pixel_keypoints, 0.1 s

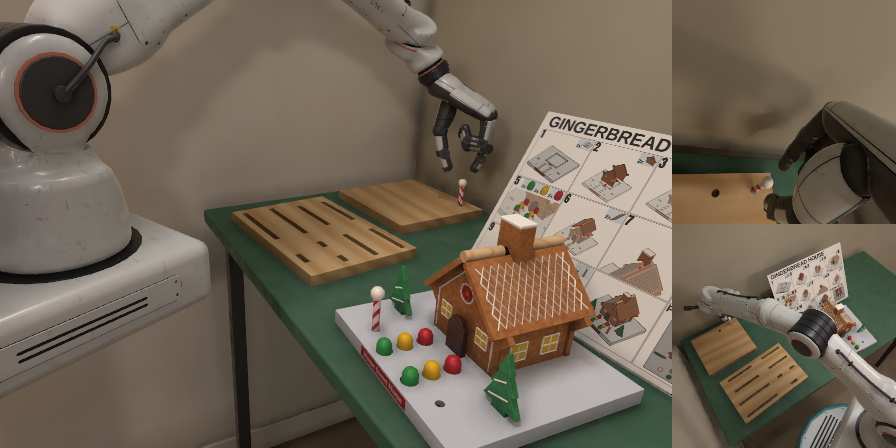R 271 -131 1109, -3 93 36, 100 4 -3, 19, tips 21 38 176, 22 96 178, 9 62 105, -14 57 94, -31 56 84. Base. Camera 1181, 3 -93 -37

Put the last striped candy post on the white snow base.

R633330504619413505634414506t500499500i500499500m500500500r500500500l501500500 B500500500
